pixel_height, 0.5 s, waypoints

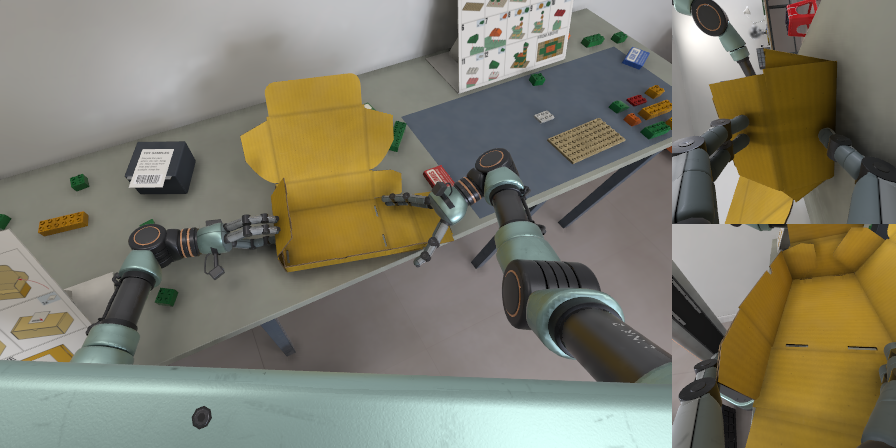R 152 655 349, -78 48 -39, -38 13 92, 126, tips 0 -71 146, 12 102 129, -12 102 129. L -135 618 334, 98 10 19, -13 98 15, 76, tips 0 47 145, 12 -46 146, -12 -46 147. Base. Head 2 60. Camera 683, 0 87 50, 100 0 0

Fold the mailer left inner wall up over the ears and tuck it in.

R409231036498503498500t500470480i500501500m500499501 L272232064500500500501t500500500i500499500m500500500 B500500500
